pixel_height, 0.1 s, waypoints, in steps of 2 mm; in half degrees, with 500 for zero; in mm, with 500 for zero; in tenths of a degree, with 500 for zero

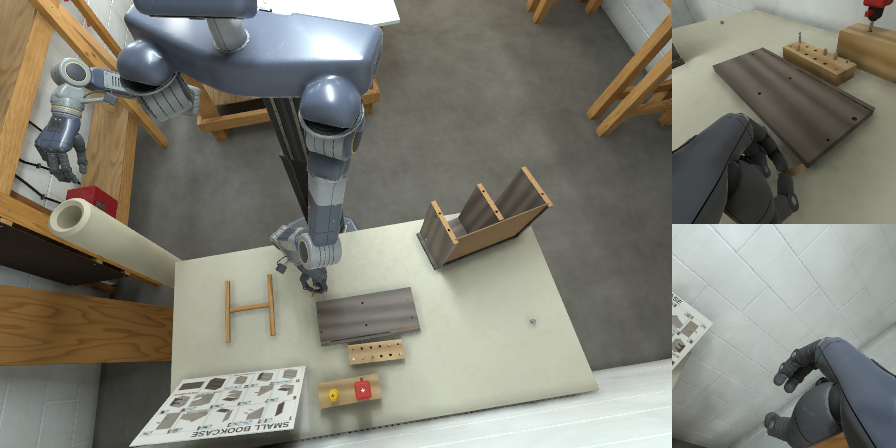R -709 698 464, -17 86 -49, -1 -50 -87, 30, tips 15 24 124, 23 69 125, 6 69 126, -10 40 66, -21 39 59. L -175 1225 270, -11 85 -51, -98 0 22, 0, tips 18 -36 106, 19 -54 108, 6 -43 68, -10 -41 60, -22 -40 55. Base. Camera 2031, -7 91 40, 100 8 0

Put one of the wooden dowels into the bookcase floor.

R075172667499500500501t500500500m500500500r500500500l500500499 L314291403500501499500t500497499i501503499m500500500r500500500l500501500 B501500500
